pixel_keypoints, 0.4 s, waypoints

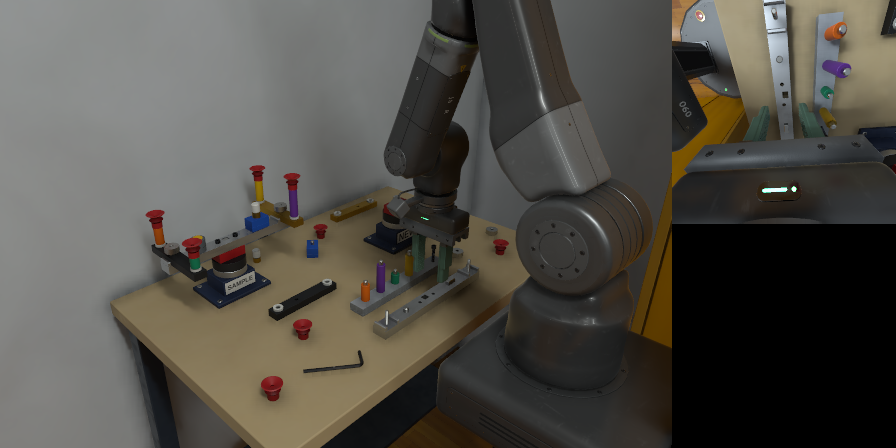R 166 79 982, 2 90 43, -69 -30 66, 42. Base. Camera 1380, -2 -90 -44

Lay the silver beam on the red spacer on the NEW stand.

R596517526606614526579595525 B500500500
